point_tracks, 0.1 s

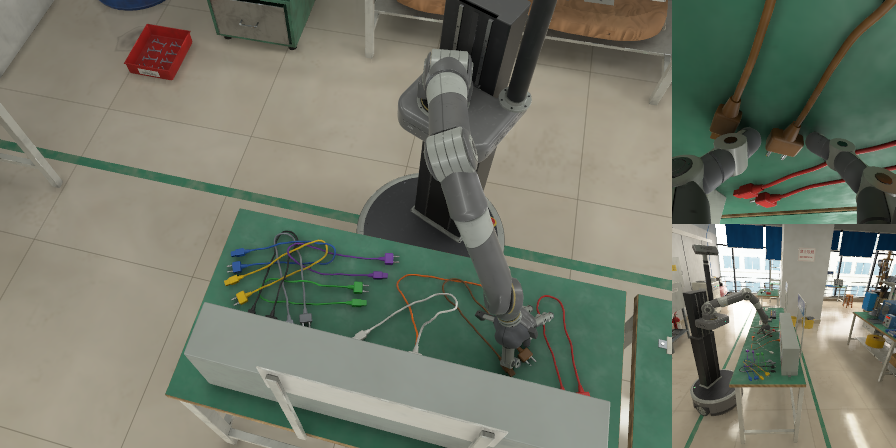R 508 348 1689, 37 62 69, 54 -75 38, 43, tips 0 -35 176, 30 125 157, 0 32 178, -30 125 157. Base. Camera 2471, -5 -49 -87
0: (512.7, 327.6, 1.606)
1: (515.0, 359.3, 1.677)
2: (524.9, 340.3, 1.701)
3: (0.000, -0.035, 0.176)
4: (0.030, 0.125, 0.157)
5: (0.000, 0.032, 0.178)
6: (-0.030, 0.125, 0.157)
base: (0.000, 0.000, 0.000)

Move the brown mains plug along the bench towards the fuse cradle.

0: (514.1, 327.0, 1.608)
1: (517.0, 357.4, 1.681)
2: (525.7, 340.8, 1.702)
3: (0.000, -0.031, 0.176)
5: (0.000, 0.027, 0.178)
